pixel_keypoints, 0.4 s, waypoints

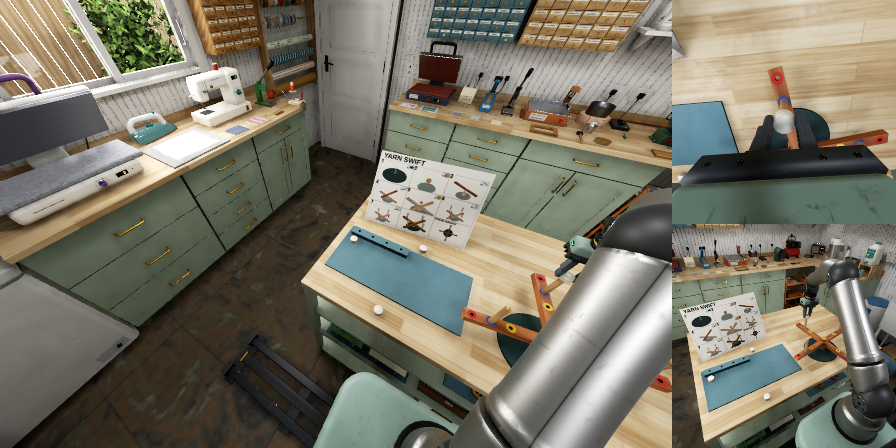R 649 144 626, 0 68 73, 85 38 -36, 30. Base. Camera 727, 0 -68 -73

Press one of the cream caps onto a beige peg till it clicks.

R767537500715567505745583495 B500500500
